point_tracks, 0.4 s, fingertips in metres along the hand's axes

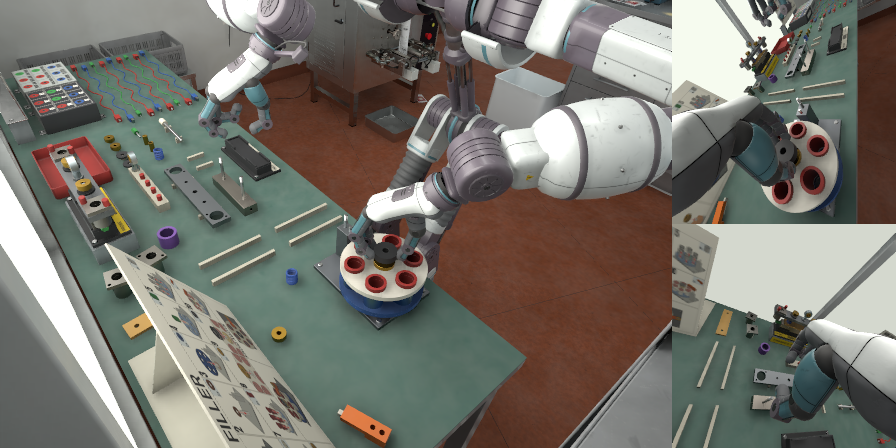R -202 -186 926, -3 75 67, -95 19 -26, 26, tips 24 26 134, 25 90 136, 9 54 93. L 96 48 839, -3 76 65, 98 17 -14, 38, tips 22 -30 153, 34 -88 155, 9 -88 154. Base. Camera 710, 3 -74 -67
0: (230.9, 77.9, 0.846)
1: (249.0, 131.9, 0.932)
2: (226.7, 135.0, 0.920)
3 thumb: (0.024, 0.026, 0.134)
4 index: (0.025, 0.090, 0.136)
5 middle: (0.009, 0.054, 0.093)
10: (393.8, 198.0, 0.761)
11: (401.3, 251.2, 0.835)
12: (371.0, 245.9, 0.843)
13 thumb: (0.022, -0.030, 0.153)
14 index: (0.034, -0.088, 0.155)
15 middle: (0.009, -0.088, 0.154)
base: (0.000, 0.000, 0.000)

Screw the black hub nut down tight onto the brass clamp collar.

0: (231.0, 77.9, 0.846)
1: (249.1, 132.0, 0.932)
2: (226.9, 135.1, 0.920)
4 index: (0.025, 0.090, 0.135)
5 middle: (0.009, 0.055, 0.092)
10: (393.6, 198.5, 0.760)
11: (394.6, 254.7, 0.828)
12: (377.7, 242.8, 0.851)
13 thumb: (0.022, -0.039, 0.151)
14 index: (0.033, -0.081, 0.154)
15 middle: (0.009, -0.082, 0.152)
